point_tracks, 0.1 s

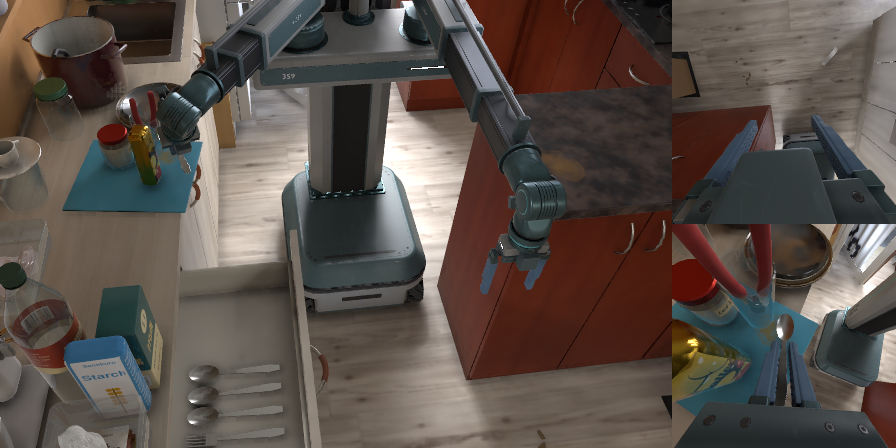R -363 -173 1331, -26 15 95, 91 -30 30, 13. L 338 120 1142, -2 67 74, -99 9 -10, 80. Camera 1125, 2 -67 -74
0: (177.6, 132.2, 1.217)
1: (170.3, 149.6, 1.326)
2: (184.3, 145.9, 1.336)
10: (521.6, 244.9, 1.053)
11: (481.7, 286.5, 1.137)
12: (530.4, 281.5, 1.147)

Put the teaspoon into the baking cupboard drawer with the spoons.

0: (188.7, 137.2, 1.199)
1: (177.3, 151.9, 1.306)
2: (186.0, 149.4, 1.313)
10: (521.7, 245.0, 1.053)
11: (481.8, 286.6, 1.137)
12: (530.4, 281.7, 1.147)
